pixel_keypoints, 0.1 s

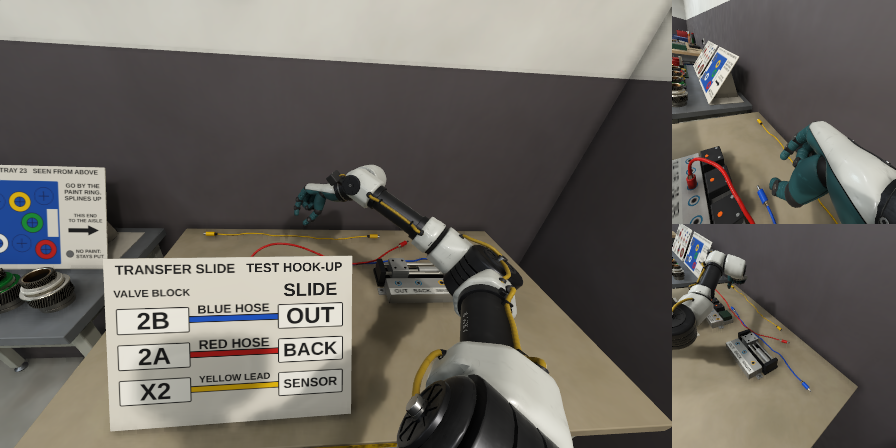R -97 -22 714, -53 77 34, -62 -63 46, 16, tips 15 25 124, 15 69 125, 6 44 74, -10 40 66, -22 39 59. Base. Head -50 30. Camera 560, 5 -84 -54

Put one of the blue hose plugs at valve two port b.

R489447529469503520463488533t500500500i500500500m500500500r500500500l500500500 B500500500 E500500
